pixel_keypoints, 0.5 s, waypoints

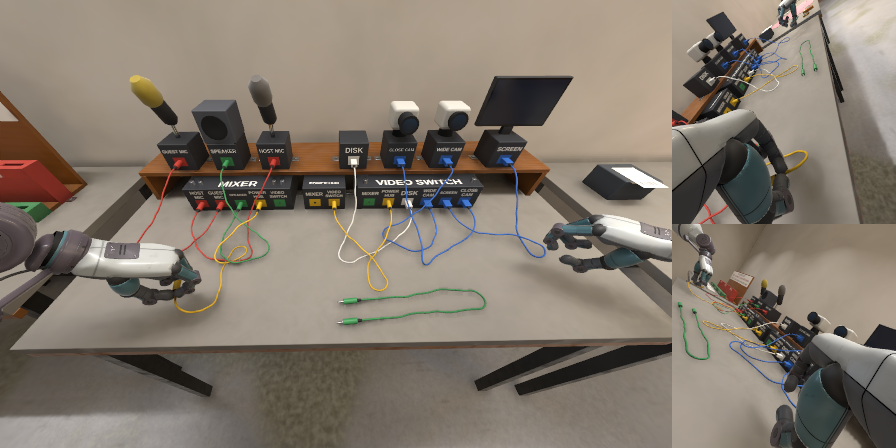R 503 67 517, -40 40 82, -69 -72 2, 10, tips 24 37 134, 26 80 135, 9 54 93. L -327 145 462, -2 69 72, -89 33 -33, 0, tips 24 -47 133, 28 -67 136, 9 -55 83. Base. Head 0 45. Camera 479, 0 -71 -71

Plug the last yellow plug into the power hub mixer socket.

R792514501719547501712537500t500500500i500500500m500500500 L385534534399586531412583524t501495498i501504498m500500501 B500500500
